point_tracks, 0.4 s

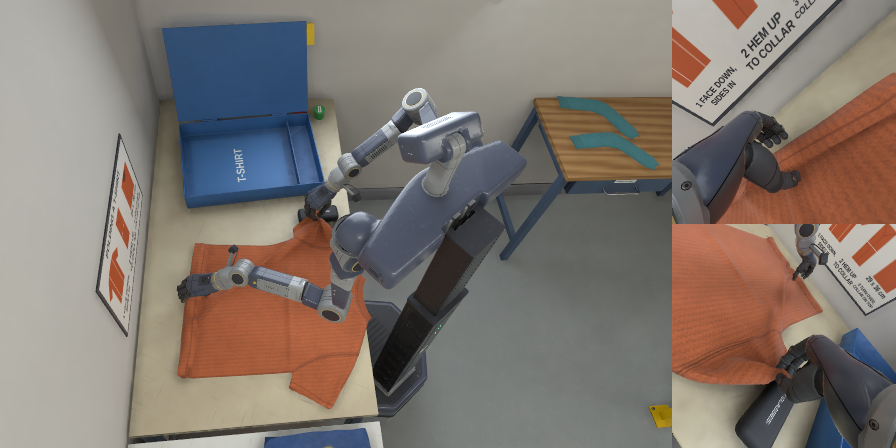R -64 -31 1906, -9 53 84, -86 38 -34, 0, tips 17 46 121, 22 62 125, 4 60 125, -12 57 122, -27 59 109. L -468 227 1748, -35 53 77, 94 17 31, 52, tips 15 -13 125, 21 -80 125, 4 -80 125, -12 -81 122, -28 -83 109. Base. Camera 2462, 10 -53 -84
0: (319.7, 195.3, 1.805)
1: (319.9, 213.3, 1.909)
2: (315.0, 215.4, 1.902)
3: (0.017, 0.046, 0.121)
4: (0.022, 0.062, 0.125)
5: (0.004, 0.060, 0.125)
6: (-0.012, 0.057, 0.122)
7: (-0.027, 0.059, 0.109)
10: (199.9, 274.9, 1.655)
11: (205.4, 292.6, 1.759)
12: (183.3, 289.7, 1.737)
13: (0.015, -0.013, 0.125)
14: (0.021, -0.080, 0.125)
15: (0.004, -0.080, 0.125)
16: (-0.012, -0.081, 0.122)
17: (-0.028, -0.083, 0.109)
base: (0.000, 0.000, 0.000)

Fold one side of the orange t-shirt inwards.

0: (319.7, 195.3, 1.805)
1: (319.9, 213.4, 1.909)
2: (315.1, 215.5, 1.902)
3: (0.018, 0.064, 0.111)
4: (0.021, 0.046, 0.119)
5: (0.005, 0.054, 0.122)
10: (194.0, 275.3, 1.652)
11: (199.8, 293.0, 1.756)
12: (177.6, 290.1, 1.734)
15: (0.004, -0.081, 0.125)
base: (0.000, 0.000, -0.001)
